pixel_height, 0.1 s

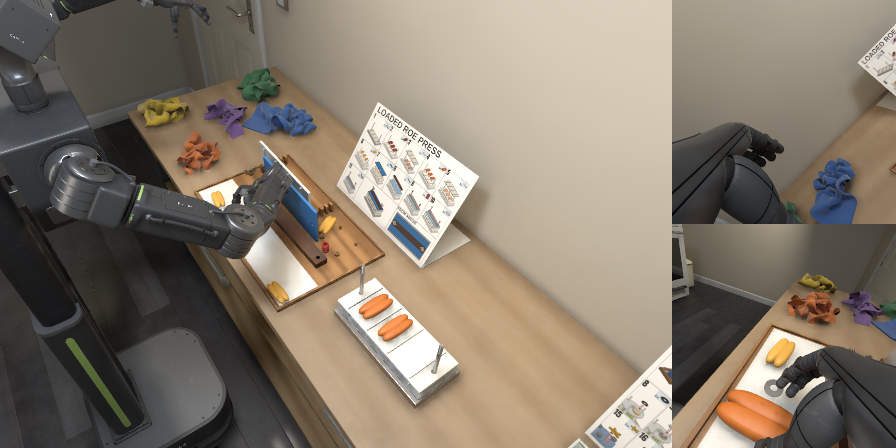R -280 1032 1070, -37 91 -21, -48 0 88, 49, tips 12 8 105, 20 70 106, 5 70 106, -8 33 55, -18 33 50. L -412 630 1410, 18 98 9, -86 20 -46, 81, tips 13 10 103, 18 -89 104, 3 -90 105, -11 -90 102, -24 -88 86. Base. Camera 1082, 0 71 70, 100 0 0

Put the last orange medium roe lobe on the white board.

R240213037500500500506t501497500i500503500m500503500r500500499l500500500 L191027452 B500500500
